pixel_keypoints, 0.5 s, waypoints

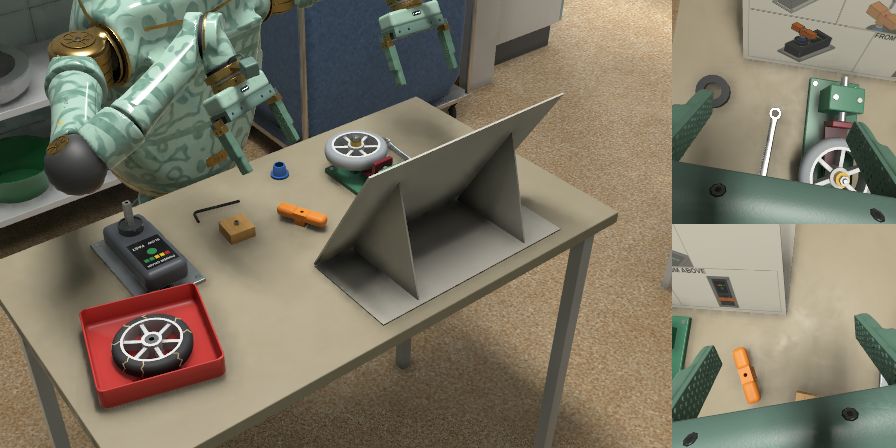R -111 -121 1454, 48 86 20, -60 48 -64, 110. L 170 -288 1665, 30 94 13, -84 33 -42, 110. Camera 1799, -1 -80 -60

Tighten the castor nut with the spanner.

R396293500 L570182503563285500617259500
